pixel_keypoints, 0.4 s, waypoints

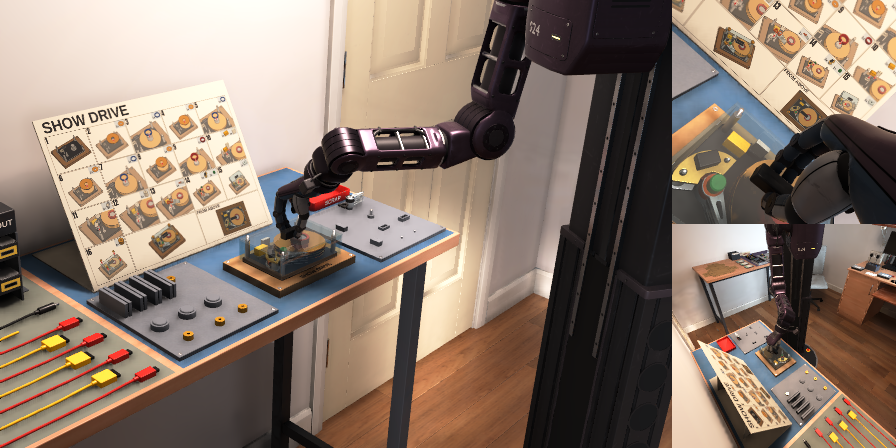R -80 11 1609, -7 91 41, -74 -32 59, 13, tips 13 26 104, 20 52 105, 5 51 105, -9 36 47, -18 35 42. Base. Camera 754, 6 -91 -41

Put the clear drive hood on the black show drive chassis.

R458407498462506497447496499t500498500i500501500m500500500r500499500l500500500 B500500500
